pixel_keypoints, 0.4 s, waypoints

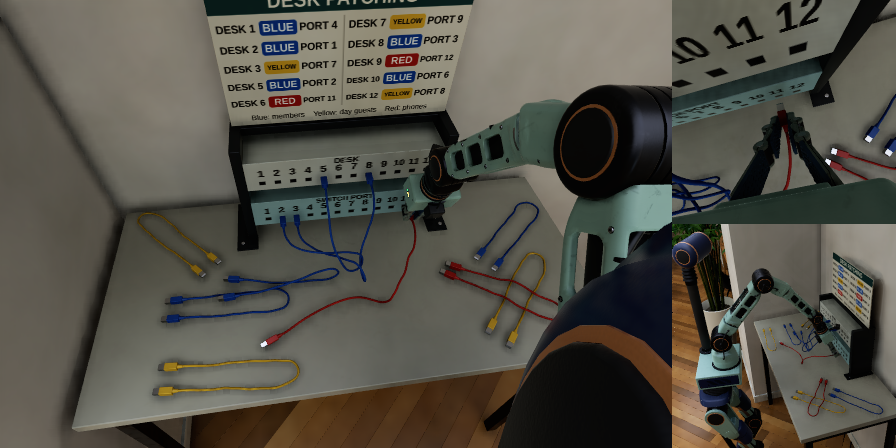R 181 -25 946, -7 27 96, 99 -10 10, 13. Base. Camera 820, 2 -64 -77

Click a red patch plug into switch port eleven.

R587456514569481513577480512 B499501500
